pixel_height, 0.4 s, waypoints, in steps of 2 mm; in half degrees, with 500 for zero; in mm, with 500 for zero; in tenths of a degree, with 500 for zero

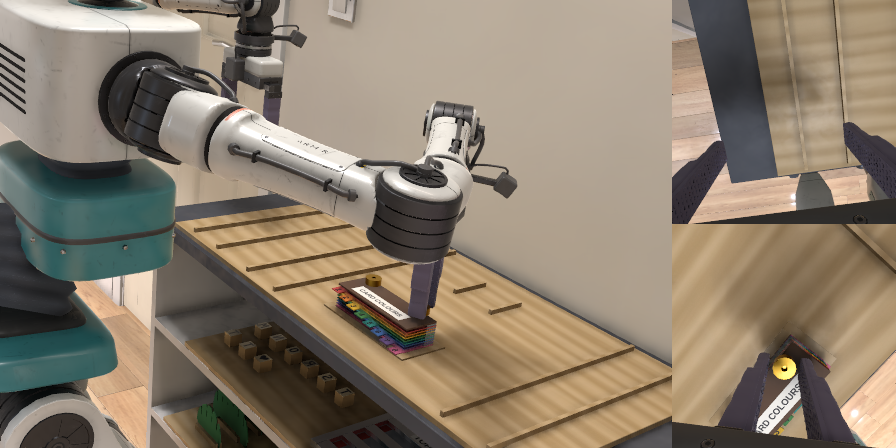R 182 531 1127, 0 100 0, -40 0 -91, 33. L -114 446 1537, 0 100 0, 59 0 -81, 128. Base. Camera 1399, 4 35 94, 99 -11 0

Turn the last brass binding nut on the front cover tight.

R422302434500396500500 L245144476
